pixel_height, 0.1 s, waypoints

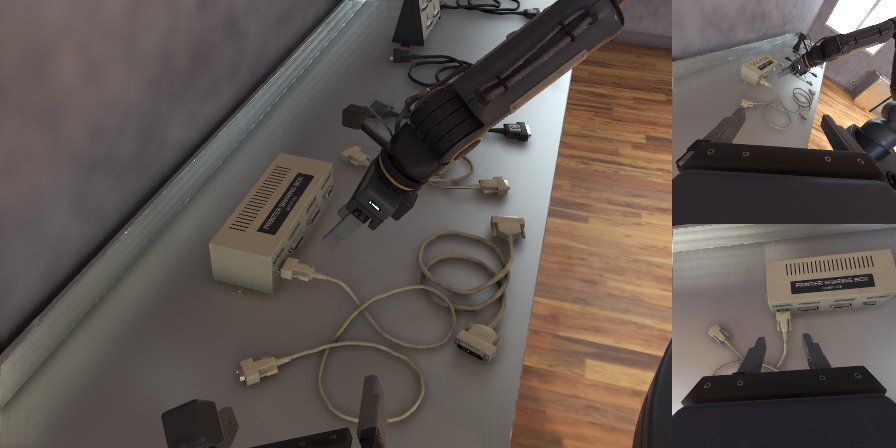R 11 576 745, -55 82 19, 33 0 95, 52. L -26 437 331, 11 34 93, 95 -33 0, 110. Camera 711, 0 61 79, 100 -1 0

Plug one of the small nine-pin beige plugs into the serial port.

done
